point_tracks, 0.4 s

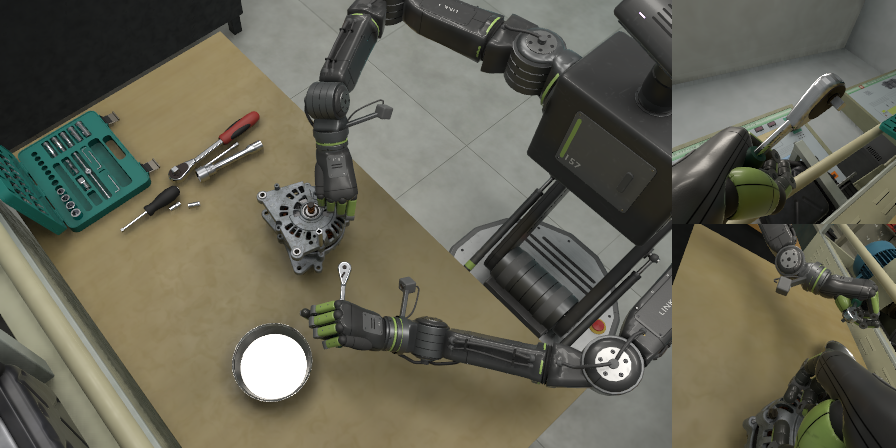R 15 -38 1270, -1 48 88, 16 87 -47, 9, tips 17 30 106, 18 64 107, 7 44 74, -10 40 66, -21 39 59. L -57 173 1105, -94 20 29, 35 51 79, 0, tips 26 -67 106, 21 -44 62, 5 -40 64, -10 -36 59, -18 -33 50. Camera 1968, -1 -47 -88
0: (344.1, 170.4, 1.165)
1: (341.6, 197.7, 1.277)
2: (344.1, 210.2, 1.264)
3: (0.017, 0.030, 0.106)
4: (0.018, 0.064, 0.107)
5: (0.007, 0.044, 0.074)
6: (-0.010, 0.040, 0.066)
7: (-0.021, 0.039, 0.059)
10: (368.3, 312.5, 1.071)
11: (304.1, 325.6, 1.113)
12: (299.6, 321.2, 1.097)
13: (0.026, -0.067, 0.106)
14: (0.021, -0.044, 0.062)
15: (0.005, -0.040, 0.064)
16: (-0.010, -0.036, 0.059)
17: (-0.018, -0.033, 0.050)

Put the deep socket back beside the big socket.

0: (345.1, 175.2, 1.178)
1: (342.6, 201.7, 1.291)
2: (345.0, 214.2, 1.277)
7: (-0.021, 0.039, 0.060)
10: (368.1, 312.4, 1.070)
11: (304.0, 325.6, 1.113)
12: (299.4, 321.1, 1.097)
13: (0.027, -0.084, 0.091)
14: (0.020, -0.040, 0.061)
15: (0.005, -0.040, 0.063)
16: (-0.012, -0.038, 0.057)
17: (-0.016, -0.036, 0.049)
